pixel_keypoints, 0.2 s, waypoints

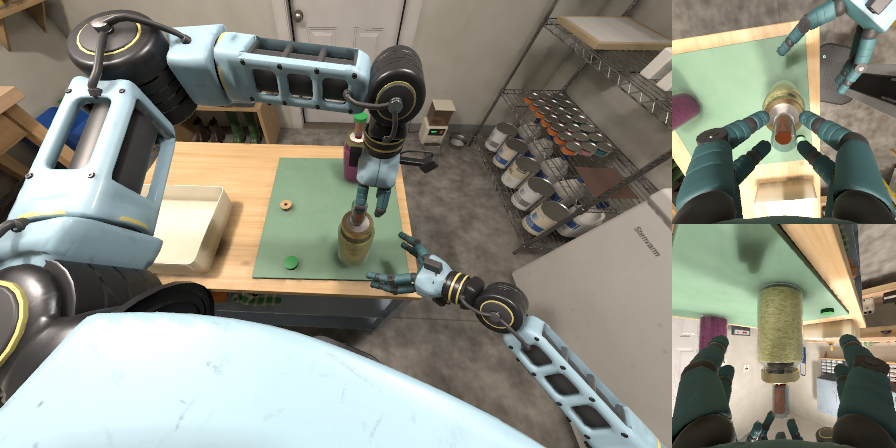R 128 85 530, -68 -24 69, -65 64 -41, 112, tips 19 -66 131, 19 66 131, -19 66 131, -19 -66 131. L 70 -47 457, -1 54 84, -18 83 -53, 30, tips 19 23 131, 19 -23 131, -19 -22 130, -19 23 131. Base. Head 21 57. Camera 1429, 0 -54 -84

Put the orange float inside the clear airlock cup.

R603583502567524502537583501t500500500i500501500m500501500r500501500 L545384501533472497535442504t500500500i500500500m500499501r500500501 B500499500
